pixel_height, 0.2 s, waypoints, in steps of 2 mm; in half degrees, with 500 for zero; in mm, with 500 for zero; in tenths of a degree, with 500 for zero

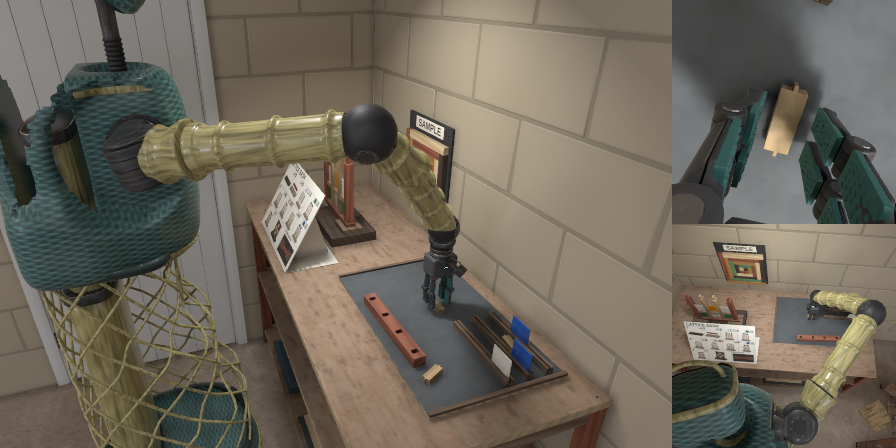R 283 821 1159, 0 100 0, -93 0 -38, 40. Base. Camera 1670, -1 44 90, 100 2 0

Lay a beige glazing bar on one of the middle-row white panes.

R436301416500500500500 B500500500
